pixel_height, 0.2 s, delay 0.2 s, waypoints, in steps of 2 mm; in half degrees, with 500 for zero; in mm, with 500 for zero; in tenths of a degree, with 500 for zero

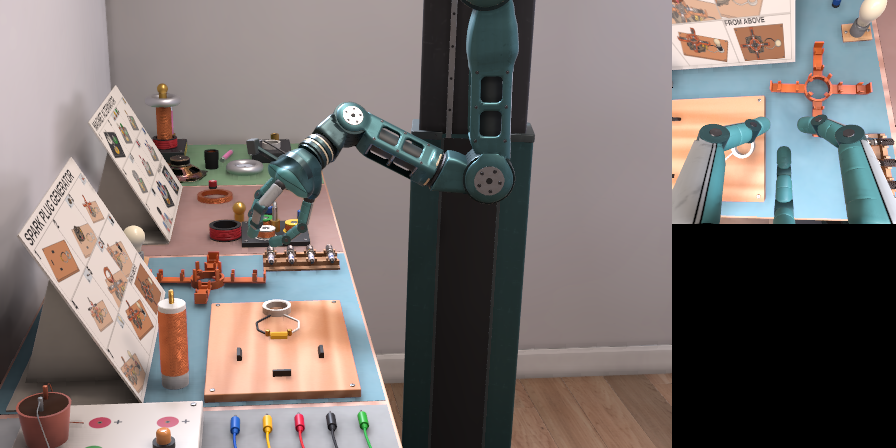R -125 544 1599, -53 84 -10, 37 33 87, 38, tips 0 -28 152, 23 14 152, -24 14 152. Base. Camera 1470, 0 31 95, 100 -1 0

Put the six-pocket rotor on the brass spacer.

R261229463501500500501t500500500i500500500m500500500 B674517613
